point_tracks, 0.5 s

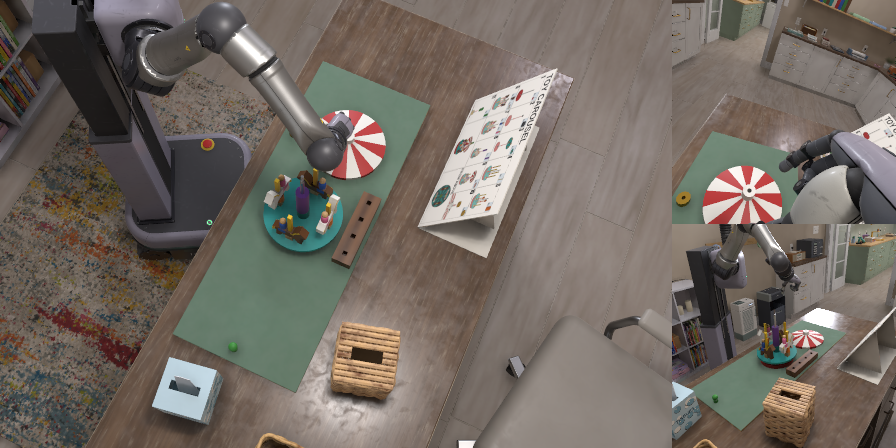R -23 -205 1501, -36 1 93, 71 -65 28, 36, tips 12 6 105, 13 72 106, 6 37 62, -8 34 55. Base. Camera 1671, 4 -35 -93
0: (345.0, 120.3, 1.389)
1: (315.2, 136.5, 1.493)
2: (333.5, 120.7, 1.509)
3: (0.012, 0.006, 0.105)
4: (0.013, 0.072, 0.106)
5: (0.006, 0.037, 0.062)
6: (-0.008, 0.034, 0.055)
base: (0.000, 0.000, 0.000)

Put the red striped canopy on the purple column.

0: (375.5, 75.9, 1.514)
1: (349.4, 107.7, 1.610)
2: (354.7, 87.7, 1.629)
4: (0.013, 0.073, 0.106)
